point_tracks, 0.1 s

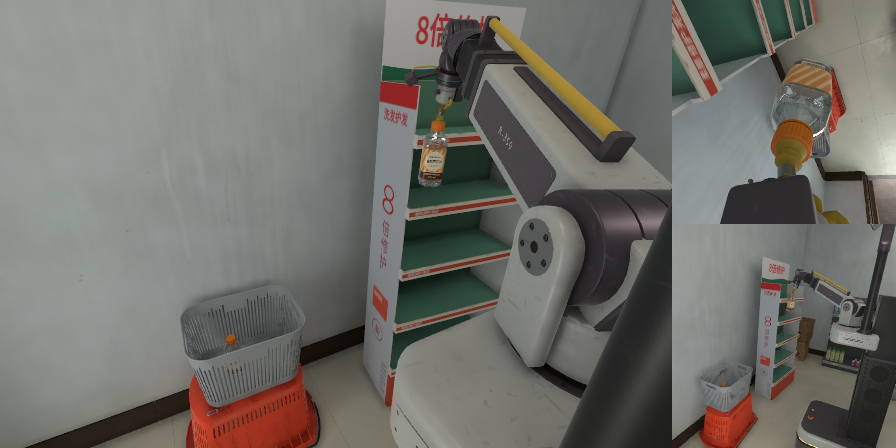R 258 -258 875, -4 73 69, 29 66 -69, 0. Camera 1362, 1 -90 -43
0: (450.2, 71.7, 0.792)
1: (435.6, 118.8, 0.882)
2: (439.6, 122.5, 0.868)

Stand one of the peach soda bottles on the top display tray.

0: (465.0, 48.3, 0.787)
1: (449.9, 97.8, 0.878)
2: (453.7, 101.2, 0.864)
